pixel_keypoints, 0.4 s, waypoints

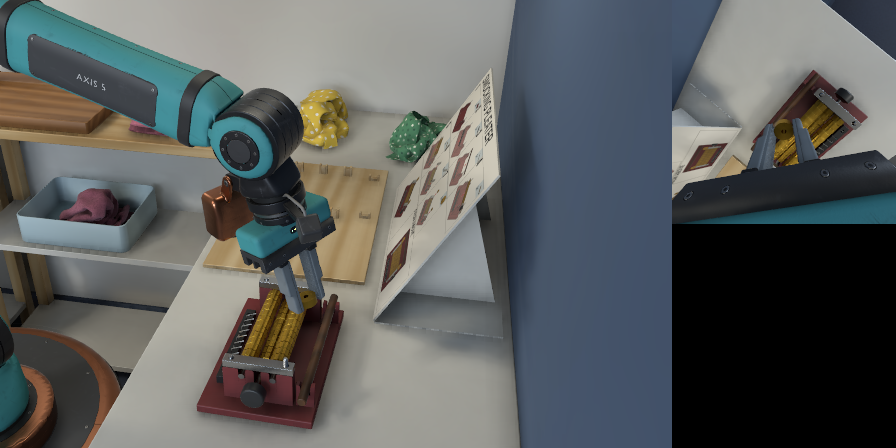R -39 90 913, 22 86 47, -73 46 -50, 25. Camera 688, 2 -85 -52

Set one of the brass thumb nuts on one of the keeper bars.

R449535439457654445446666455
